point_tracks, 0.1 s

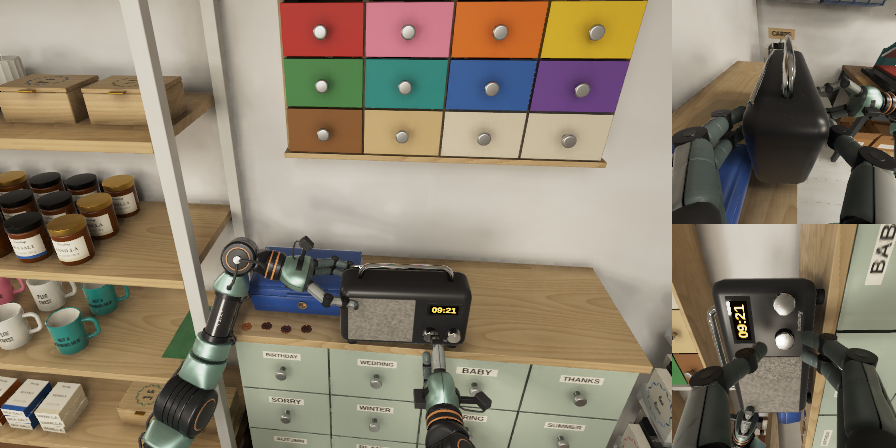R 188 241 889, 7 -51 86, 6 86 50, 37, tips 0 -27 145, 12 26 146, -12 27 147. L 32 131 943, 95 29 9, -7 50 -86, 80, tips 0 50 146, 12 -47 147, -12 -47 147. Camera 1715, -2 -86 -50
0: (440.3, 399.7, 0.786)
1: (433.2, 336.9, 0.874)
2: (431.7, 358.1, 0.903)
3: (0.000, -0.027, 0.145)
4: (0.012, 0.026, 0.146)
5: (-0.012, 0.027, 0.147)
10: (294.4, 270.6, 0.932)
11: (349.7, 302.7, 0.900)
12: (351.7, 272.3, 0.986)
13: (0.000, 0.050, 0.146)
14: (0.012, -0.047, 0.147)
15: (-0.012, -0.047, 0.147)

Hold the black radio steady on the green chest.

0: (440.7, 399.5, 0.785)
1: (431.8, 336.9, 0.875)
2: (433.8, 358.1, 0.902)
10: (294.5, 270.6, 0.932)
11: (350.0, 300.2, 0.906)
12: (351.7, 274.5, 0.980)
13: (0.000, 0.017, 0.140)
14: (0.012, -0.018, 0.143)
15: (-0.012, -0.019, 0.143)
